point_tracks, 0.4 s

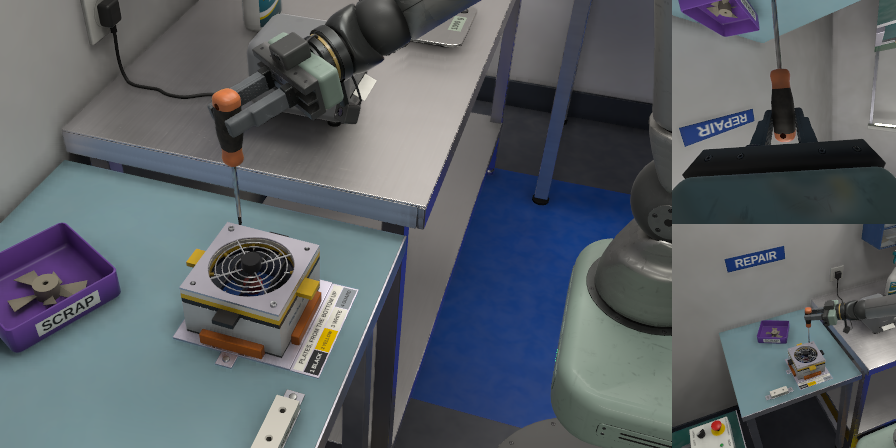R -121 -121 923, -79 54 -28, 58 53 -62, 30. Base. Camera 1586, 0 -76 -65
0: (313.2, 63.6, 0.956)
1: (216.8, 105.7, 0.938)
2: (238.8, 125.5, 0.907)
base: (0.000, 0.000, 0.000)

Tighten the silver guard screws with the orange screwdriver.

0: (297.9, 64.4, 1.001)
1: (214.2, 112.8, 0.969)
2: (223.5, 120.2, 0.957)
